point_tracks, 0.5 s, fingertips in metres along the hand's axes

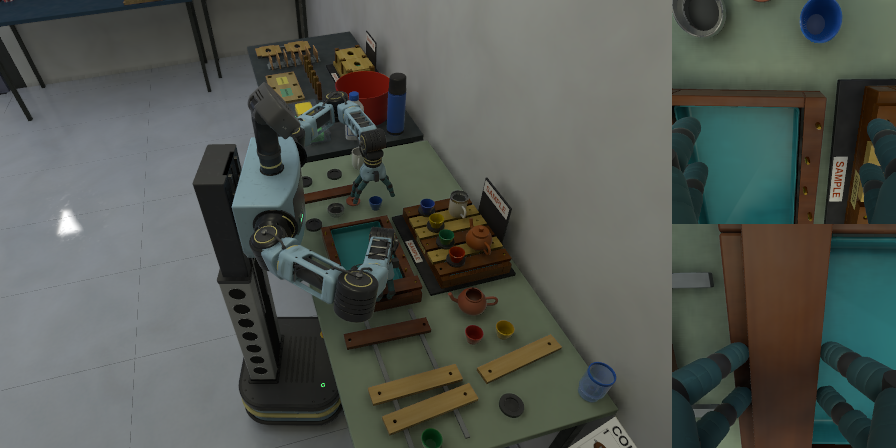R 138 202 1472, 4 72 69, -24 -67 71, 48, tips 19 -32 130, 19 33 131, -19 32 131, -19 -32 131. L 126 -104 1632, 5 72 70, 97 -19 13, 112, tips 18 66 131, 19 -66 131, -19 -66 131, -19 66 131. Base. Camera 2072, -4 -72 -70
0: (380.3, 262.3, 1.388)
1: (382.7, 296.2, 1.448)
2: (376.0, 279.5, 1.496)
3 thumb: (0.019, -0.032, 0.130)
4 index: (0.019, 0.033, 0.131)
5 middle: (-0.019, 0.032, 0.131)
6 ring: (-0.019, -0.032, 0.131)
10: (371.8, 165.2, 1.548)
11: (389.8, 189.5, 1.640)
12: (353.2, 196.6, 1.623)
13 thumb: (0.018, 0.066, 0.131)
14 index: (0.019, -0.066, 0.131)
15 middle: (-0.019, -0.066, 0.131)
16 ring: (-0.019, 0.066, 0.131)
base: (0.000, 0.000, 0.000)

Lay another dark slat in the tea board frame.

0: (381.3, 259.8, 1.358)
1: (384.6, 296.7, 1.411)
2: (376.1, 275.5, 1.471)
3 thumb: (0.019, -0.040, 0.130)
4 index: (0.019, 0.041, 0.131)
5 middle: (-0.019, 0.041, 0.130)
6 ring: (-0.019, -0.040, 0.131)
10: (371.8, 165.2, 1.548)
11: (389.9, 189.5, 1.640)
12: (353.2, 196.6, 1.623)
